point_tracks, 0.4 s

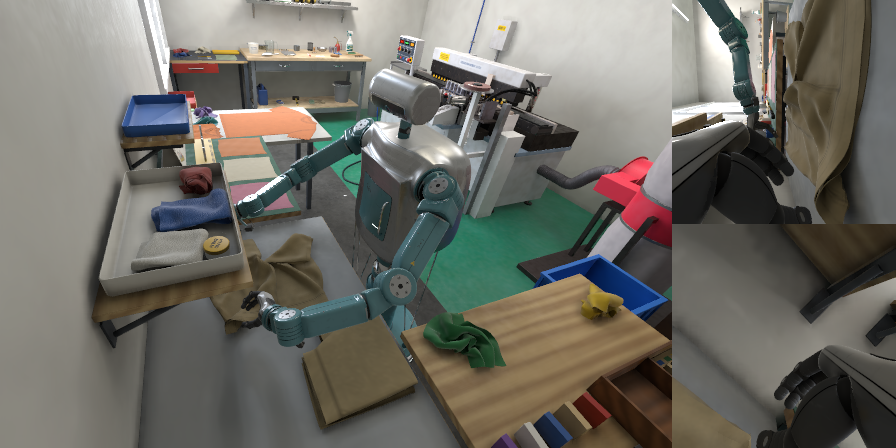R -504 41 1201, -62 71 33, -73 -35 -59, 37, tips 15 21 124, 21 72 125, 4 73 125. L -256 262 918, -77 46 44, 6 74 -67, 37, tips 15 -21 124, 21 -72 126, 4 -72 125. Base. Camera 860, 7 -80 -59
0: (217.0, 210.7, 1.161)
1: (208.4, 236.4, 1.218)
2: (193.8, 231.3, 1.184)
3: (0.015, 0.021, 0.124)
4: (0.021, 0.072, 0.125)
5: (0.004, 0.073, 0.125)
10: (274.6, 299.4, 0.865)
11: (244.6, 323.5, 0.899)
12: (247.1, 305.1, 0.937)
13: (0.015, -0.021, 0.124)
14: (0.021, -0.072, 0.126)
15: (0.004, -0.072, 0.125)
base: (0.000, 0.000, 0.000)

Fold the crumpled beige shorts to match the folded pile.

0: (223.0, 203.6, 1.150)
1: (216.7, 230.4, 1.210)
2: (201.7, 226.3, 1.177)
10: (281.3, 292.7, 0.849)
11: (256.4, 319.0, 0.895)
12: (256.3, 300.1, 0.928)
